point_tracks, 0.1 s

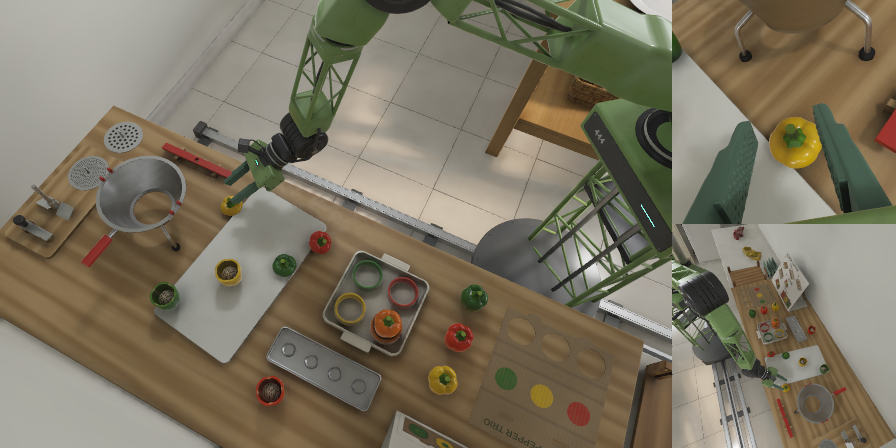R -259 -78 1131, -77 54 35, -39 -83 41, 46. Base. Camera 1055, 1 -44 -90
0: (264.9, 162.9, 1.089)
1: (234.0, 202.0, 1.117)
2: (226.0, 180.6, 1.144)
base: (0.000, 0.000, 0.000)

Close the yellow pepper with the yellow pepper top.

0: (259.0, 169.0, 1.100)
1: (227.9, 205.5, 1.131)
2: (221.6, 188.3, 1.152)
